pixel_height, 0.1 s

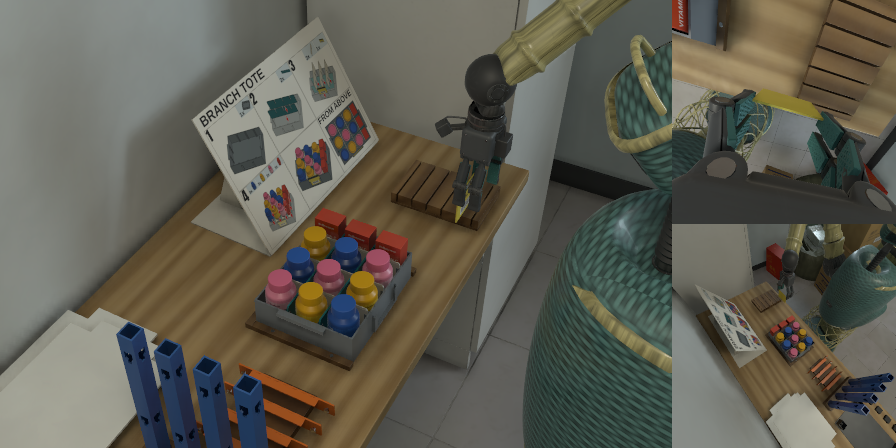R 248 1061 1267, -1 100 -2, 48 2 88, 79. Base. Camera 1187, -1 67 74, 100 1 0

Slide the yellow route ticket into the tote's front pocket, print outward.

R460201134498500501497 B500500500
